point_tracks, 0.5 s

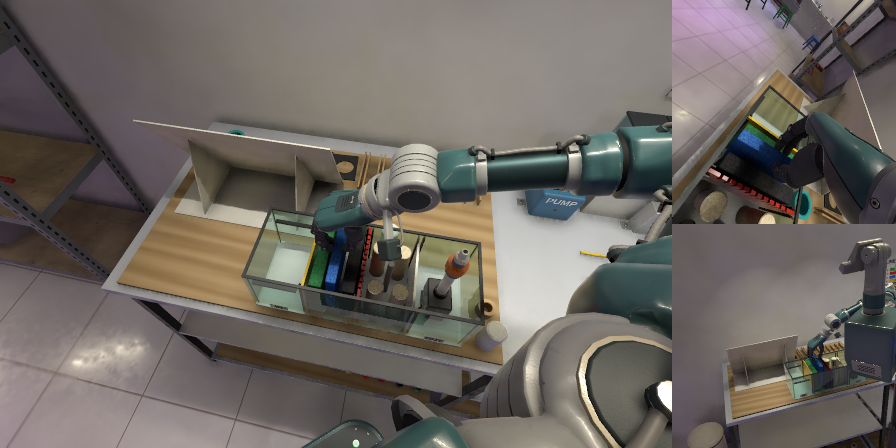R 2 38 616, 0 54 84, -98 -17 11, 15, tips 15 30 124, 23 59 125, 6 60 125, -10 43 56, -22 42 51. Base. Head -28 54. Camera 710, 0 -58 -81
0: (336.1, 206.2, 0.515)
1: (345.4, 245.4, 0.614)
2: (326.9, 242.0, 0.618)
3: (0.015, 0.030, 0.124)
4: (0.023, 0.059, 0.125)
5: (0.006, 0.060, 0.125)
6: (-0.010, 0.043, 0.056)
7: (-0.022, 0.042, 0.051)
base: (0.000, 0.000, 0.000)
head: (-0.490, 0.949)

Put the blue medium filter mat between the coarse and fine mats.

0: (335.4, 218.3, 0.536)
1: (340.7, 252.9, 0.637)
2: (330.5, 251.0, 0.639)
3: (0.017, 0.040, 0.122)
4: (0.022, 0.053, 0.124)
5: (0.006, 0.057, 0.123)
7: (-0.021, 0.041, 0.052)
